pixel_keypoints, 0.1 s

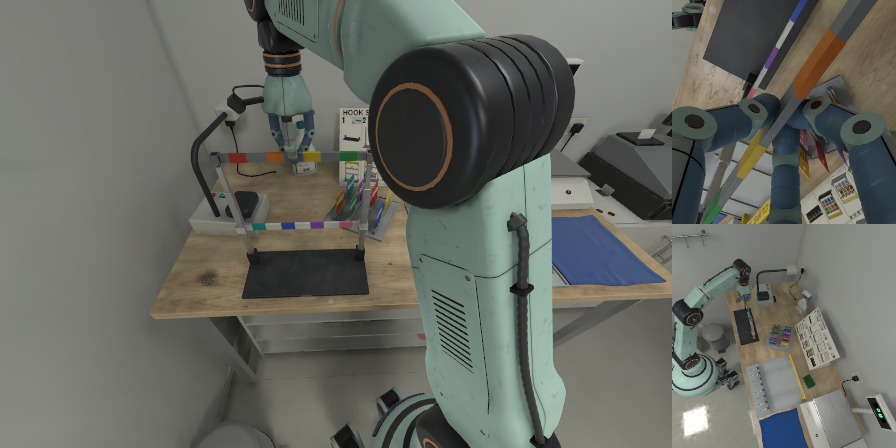R -87 -144 513, 0 73 69, -4 -69 73, 0, tips 0 -11 146, 5 5 146, -5 5 145. Base. Camera 626, 0 -71 -71

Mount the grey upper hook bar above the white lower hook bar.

R451310519457411489459393536t500528481i471481471m530481471 B500500500
